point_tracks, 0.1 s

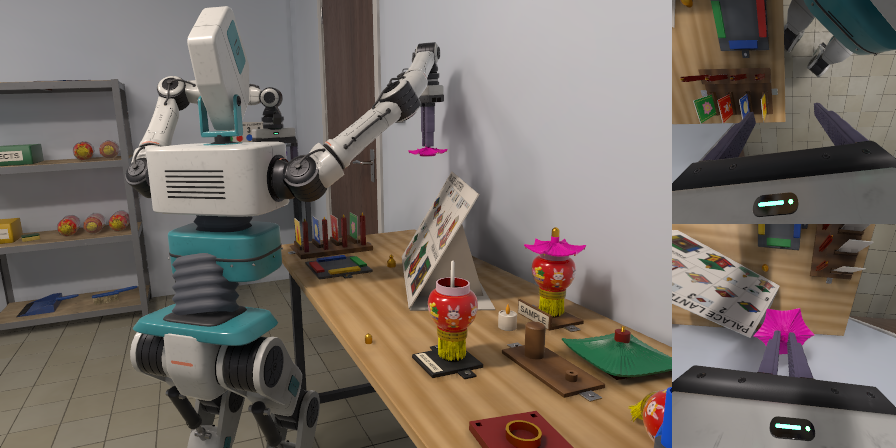R 281 -249 1519, 5 98 22, -23 -20 95, 14. L -189 -136 1585, 4 98 22, -91 12 -40, 110. Base. Camera 443, -4 -98 -22
0: (426.6, 101.2, 1.493)
1: (429.1, 141.8, 1.503)
2: (424.6, 141.3, 1.535)
10: (273.4, 142.3, 1.559)
11: (256.0, 182.2, 1.559)
12: (295.0, 178.5, 1.610)
base: (0.000, 0.000, 0.000)

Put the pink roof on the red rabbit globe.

0: (426.8, 101.3, 1.493)
1: (428.9, 141.9, 1.505)
2: (425.2, 141.5, 1.532)
10: (273.3, 142.3, 1.558)
11: (256.0, 182.2, 1.559)
12: (295.0, 178.5, 1.610)
base: (0.000, 0.000, -0.106)
